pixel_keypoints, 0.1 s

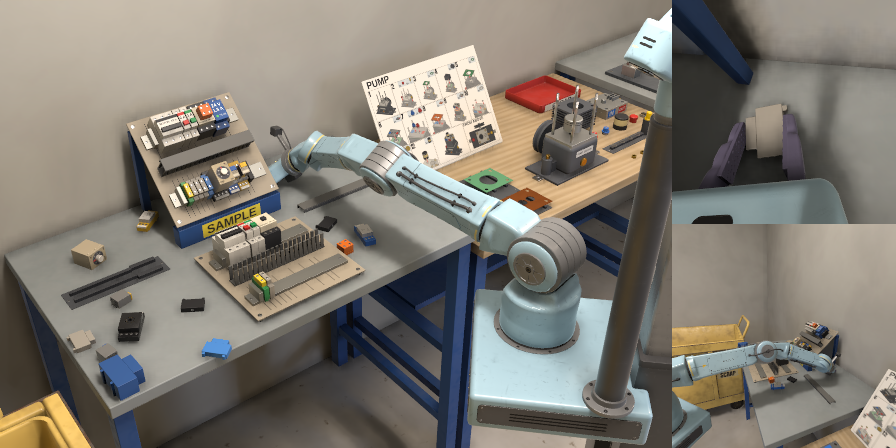R -180 -136 2161, -69 24 68, 53 -48 70, 41. Base. Camera 1089, -3 -83 -55

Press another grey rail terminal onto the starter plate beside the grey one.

R461403500426429502438416498 B500500500
